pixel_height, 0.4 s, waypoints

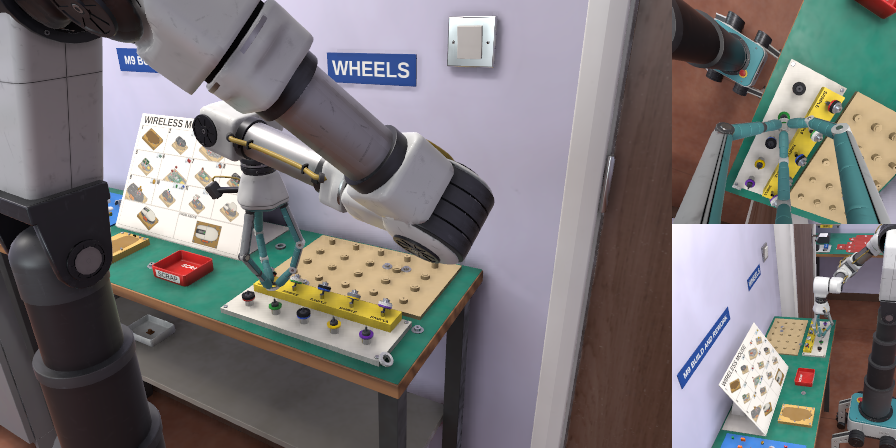R -133 467 830, 1 100 0, 58 0 81, 11, tips 0 -11 198, 11 6 199, -10 5 199. Camera 545, -2 40 92, 100 5 0

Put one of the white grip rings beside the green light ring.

R272281073500500500489t500509497i487493495m513493495
